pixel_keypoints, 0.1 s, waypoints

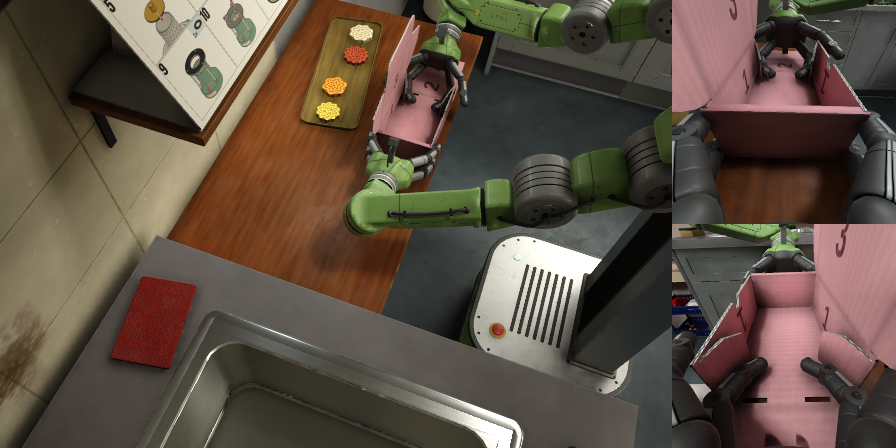R 198 -282 1319, -35 91 -21, -93 -31 19, 126, tips 18 -89 137, 18 90 136, -18 25 144, -18 -26 147. L 145 -168 1258, 35 -59 73, 93 32 -19, 118, tips 18 70 147, 18 -64 147, -18 -64 147, -18 65 147. Base. Camera 1831, 0 -53 -85

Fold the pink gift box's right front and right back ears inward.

R603243499618325500556298500t500498499i500499500m500513502r500486502 L550425500594394502539369500t500480505i500537502m500539502r500460501 B500500500
